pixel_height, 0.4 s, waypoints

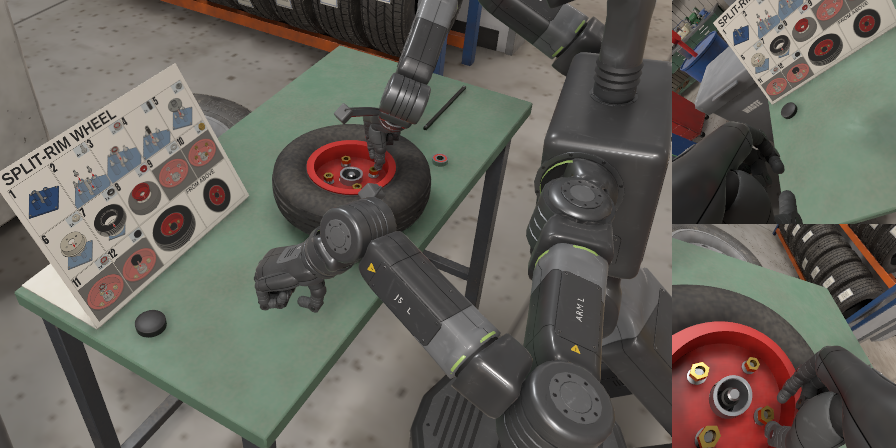R 76 831 1136, 0 100 1, -23 -1 97, 11, tips 15 27 124, 16 64 125, 6 43 74, -10 40 66, -21 39 60. L -66 771 698, 0 100 0, 92 1 -39, 9, tips 18 -30 106, 18 -65 108, 6 -43 74, -10 -40 66, -22 -39 59. Base. Camera 940, 0 66 75, 100 0 0

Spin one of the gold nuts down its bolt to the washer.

R374160102500500500493t501507499i501495499m501500500r500500499l500500499 L290304169500500499501t500500500i500501500m500500500r500500500l500500499 B500501500
